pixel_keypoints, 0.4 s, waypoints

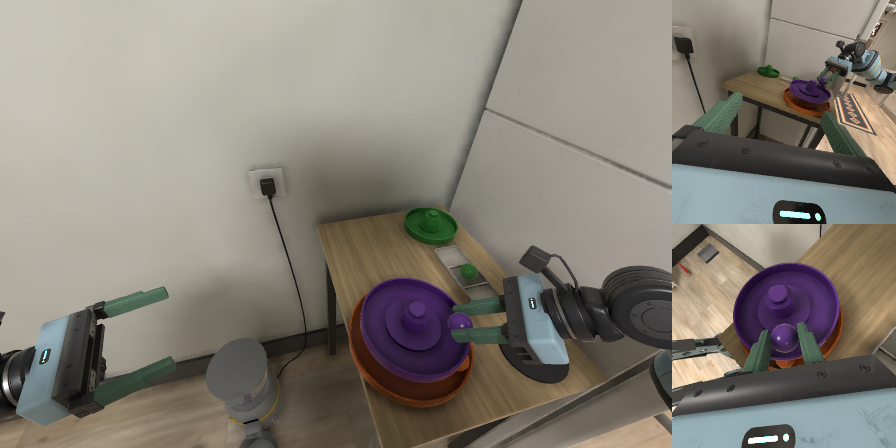R 204 160 419, -68 35 65, 38 -59 71, 36. L -243 142 357, 86 -27 43, 50 56 -66, 110. Base. Camera 499, 0 -77 -64

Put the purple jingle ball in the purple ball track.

R706642536619674537620634524 B500500500
